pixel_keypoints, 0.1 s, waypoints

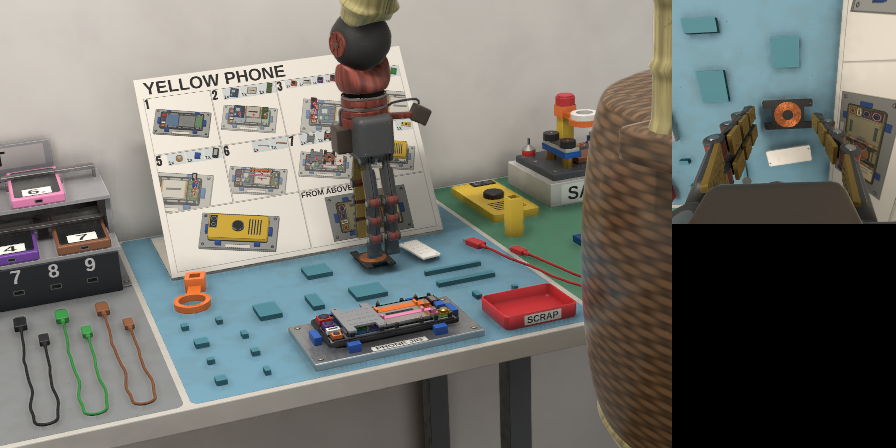R 52 14 1581, 7 94 33, -31 -30 90, 73. Base. Camera 1386, -7 -94 -33

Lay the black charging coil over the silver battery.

R531410504547546504525516504 B501499500
